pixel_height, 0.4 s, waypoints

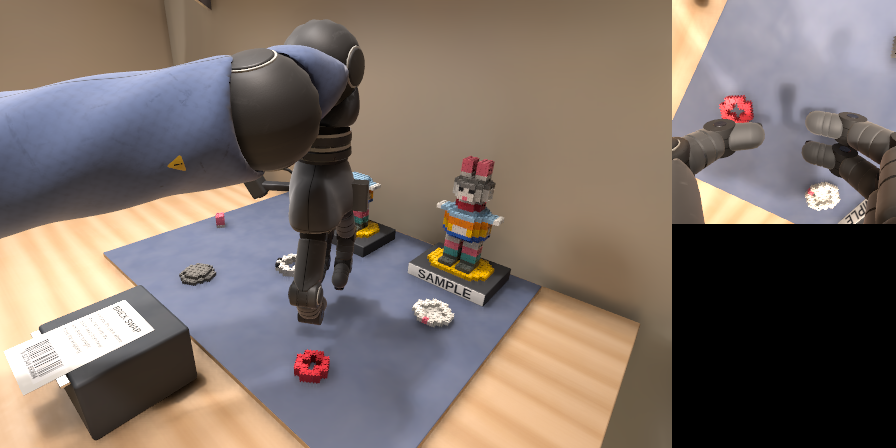R -11 285 391, 1 100 1, 21 -1 98, 34, tips 0 -29 159, 15 28 160, -15 28 160. Base. Camera 356, 1 43 90, 100 -2 0

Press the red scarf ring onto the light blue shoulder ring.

R311344045499488501501t500500500i500500500m500500500
